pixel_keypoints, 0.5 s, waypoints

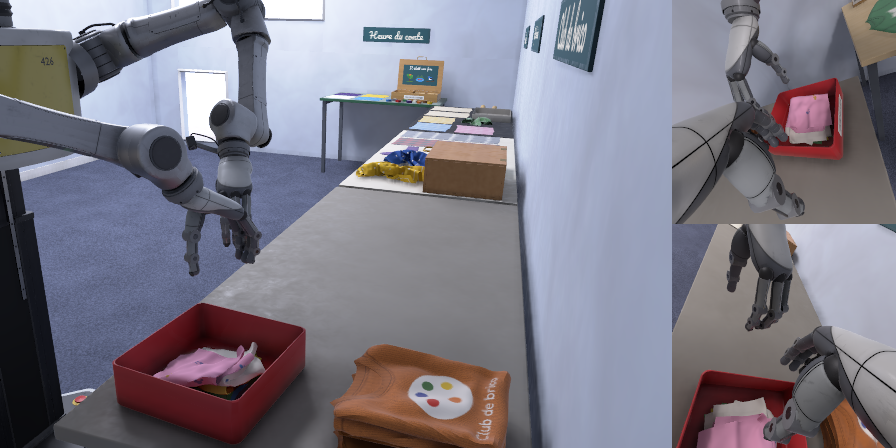R -204 62 936, -3 95 32, 75 -19 64, 79, tips 11 3 134, 25 98 135, 6 99 136, -11 99 132. L -214 13 1091, -3 95 32, -23 -32 92, 79, tips 11 -3 134, 25 -98 136, 6 -99 135, -11 -99 131. Base. Camera 586, 3 -94 -33

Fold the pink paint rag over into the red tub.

R360442542334542559393534523t500500500i500500500m500500500r501500500 L410405584399476572424494594t500500500i500500500m500500500r500499500 B500500500
